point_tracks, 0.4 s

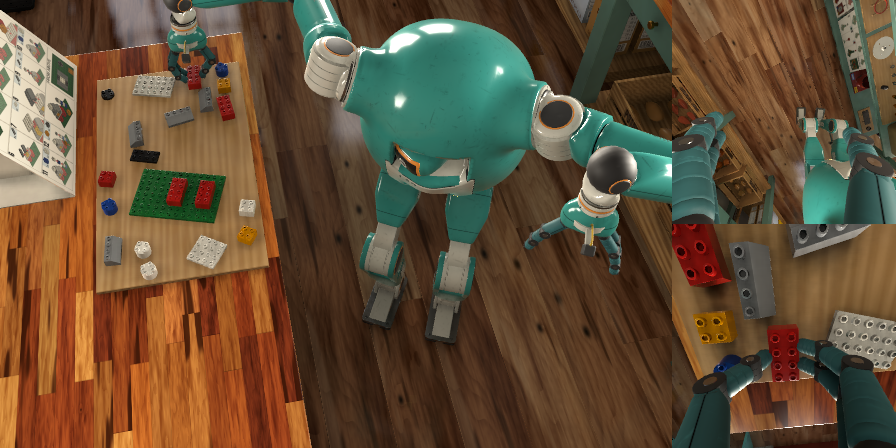R -353 -373 1850, -2 57 82, -99 11 -10, 25, tips 0 -21 145, 12 21 146, -12 22 146. L 418 51 1317, 1 57 82, -96 -23 17, 126, tips 0 75 145, 12 -74 147, -12 -74 147. Base. Camera 2158, -1 -56 -83
0: (185.5, 35.3, 1.751)
1: (201.8, 71.8, 1.853)
2: (183.4, 73.5, 1.848)
3: (0.000, -0.021, 0.145)
4: (0.012, 0.021, 0.146)
5: (-0.012, 0.022, 0.146)
10: (590.2, 212.6, 1.218)
11: (530.4, 242.1, 1.329)
12: (614.2, 261.7, 1.304)
13: (0.000, 0.075, 0.145)
14: (0.012, -0.074, 0.147)
15: (-0.012, -0.074, 0.147)
base: (0.000, 0.000, 0.000)

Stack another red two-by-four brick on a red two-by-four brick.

0: (183.3, 26.1, 1.721)
1: (197.0, 64.1, 1.822)
2: (184.3, 65.2, 1.819)
3: (0.000, 0.005, 0.133)
4: (0.012, 0.000, 0.138)
5: (-0.012, 0.000, 0.138)
